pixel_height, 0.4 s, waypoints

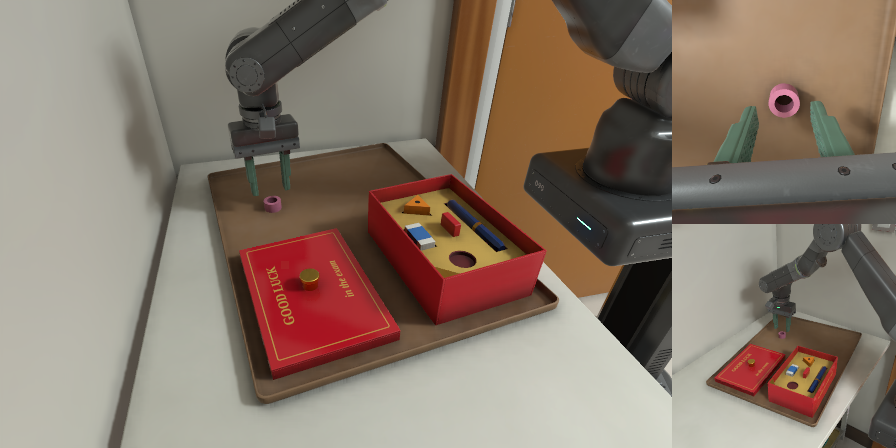R -128 379 663, 0 100 0, -94 0 -34, 48. Base. Camera 433, -1 58 82, 100 2 0

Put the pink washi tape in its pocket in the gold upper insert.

R271198025501500500500
